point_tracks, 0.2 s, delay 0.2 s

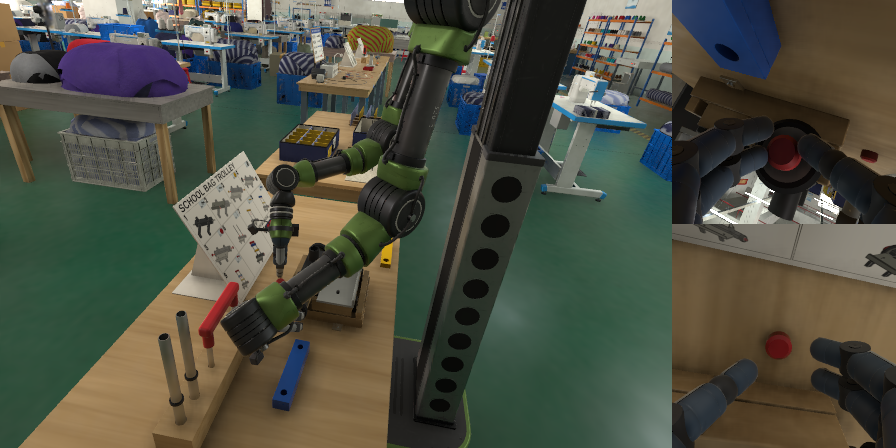R -154 115 1056, -10 85 51, -11 -52 85, 35, tips 0 -27 146, 12 26 147, -12 26 147. L -106 219 880, 47 20 86, -88 1 47, 18, tips 0 18 145, 12 -15 145, -12 -18 147. Base. Camera 685, 7 -87 -49
0: (280.0, 227.9, 0.994)
1: (278.8, 271.1, 1.032)
2: (279.1, 258.8, 1.079)
3: (0.000, -0.027, 0.146)
4: (0.012, 0.026, 0.147)
5: (-0.012, 0.026, 0.147)
10: (255.2, 319.4, 0.777)
11: (282.3, 317.4, 0.889)
12: (295.8, 319.2, 0.871)
13: (0.000, 0.018, 0.145)
14: (0.012, -0.015, 0.145)
15: (-0.012, -0.018, 0.147)
base: (0.000, 0.000, 0.000)

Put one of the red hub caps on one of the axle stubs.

3: (0.000, -0.027, 0.145)
4: (0.012, 0.025, 0.147)
5: (-0.012, 0.025, 0.147)
10: (255.2, 319.4, 0.777)
11: (281.4, 317.3, 0.890)
12: (296.7, 319.3, 0.870)
13: (0.000, 0.021, 0.145)
14: (0.012, -0.019, 0.145)
15: (-0.012, -0.021, 0.147)
